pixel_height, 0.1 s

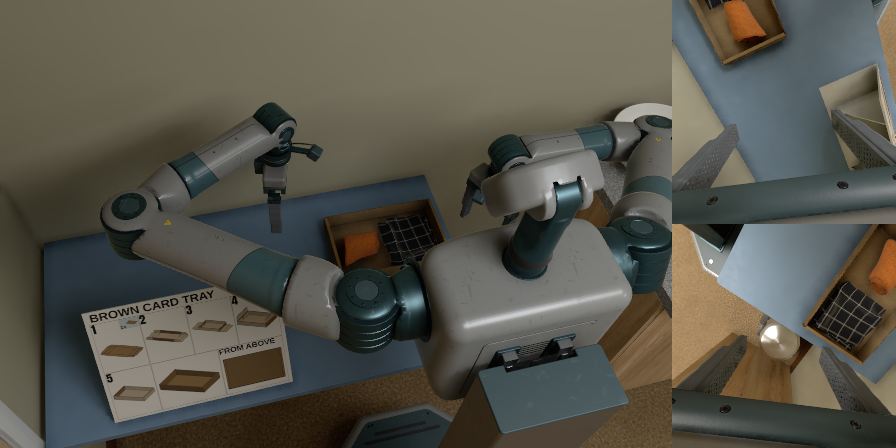R 399 1301 912, 0 100 0, -63 0 78, 100. L -86 1231 915, 0 100 0, -1 0 -100, 128. Base. Camera 1550, 3 82 57, 100 -4 0

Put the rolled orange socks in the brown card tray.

done
